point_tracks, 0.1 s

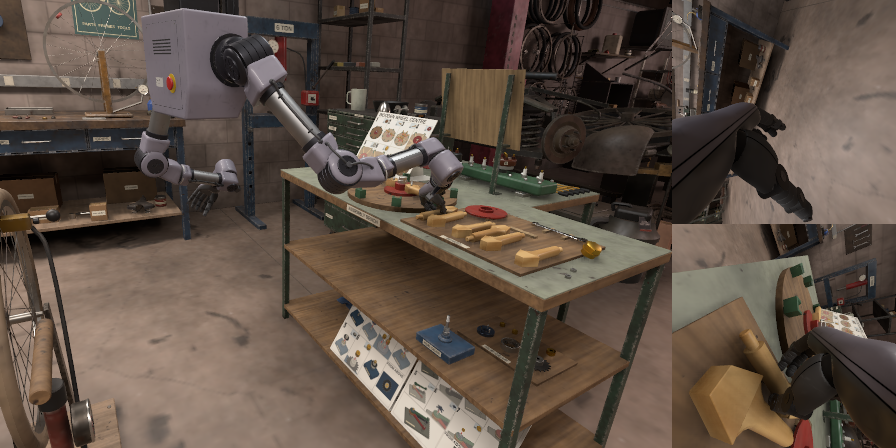R 327 -42 1366, 44 70 56, -52 -31 80, 34, tips 15 22 124, 23 71 126, 5 72 125, -11 40 66, -27 38 60. L -563 -54 1781, -44 90 -4, 48 19 -86, 96, tips 15 12 123, 26 -105 124, 5 -106 125, -16 -106 122, -40 -102 103. Base. Camera 1232, 4 -94 -33
0: (424.3, 181.7, 1.298)
1: (442.2, 212.4, 1.344)
2: (430.3, 207.6, 1.387)
3: (0.015, 0.022, 0.124)
4: (0.023, 0.071, 0.126)
5: (0.005, 0.072, 0.125)
6: (-0.011, 0.040, 0.066)
7: (-0.027, 0.038, 0.060)
10: (214.1, 184.7, 1.786)
11: (204.3, 212.6, 1.732)
12: (198.6, 208.0, 1.831)
13: (0.015, 0.012, 0.123)
14: (0.026, -0.105, 0.124)
15: (0.005, -0.106, 0.125)
16: (-0.016, -0.106, 0.122)
17: (-0.040, -0.102, 0.103)
base: (0.000, 0.000, 0.000)

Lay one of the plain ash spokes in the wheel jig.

0: (424.2, 182.9, 1.300)
1: (442.2, 213.4, 1.346)
2: (430.2, 208.6, 1.389)
3: (0.015, 0.022, 0.125)
4: (0.022, 0.072, 0.126)
7: (-0.027, 0.038, 0.059)
10: (214.2, 184.7, 1.786)
11: (204.4, 212.6, 1.732)
12: (198.7, 208.0, 1.831)
